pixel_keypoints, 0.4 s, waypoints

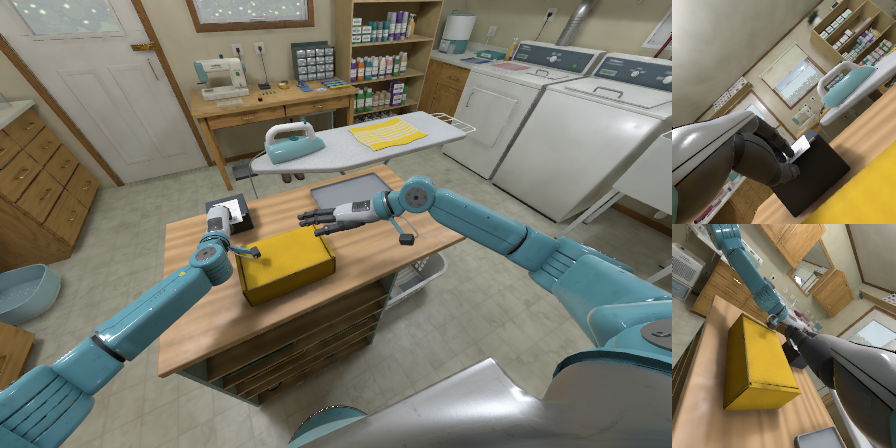R 5 37 569, -30 62 72, -94 -33 -11, 29, tips 56 104 74, 27 143 97, 4 153 102. L -320 -6 668, -23 6 97, 26 97 0, 11, tips 15 -34 125, 21 -60 126, 4 -61 125. Base. Head -20 46. Camera 556, 0 -69 -72

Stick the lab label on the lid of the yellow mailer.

R518472502511526503491516501t500500500i500500500m500500500 L381490497393500498391490498t501491497i500506498m500502500 B500499500
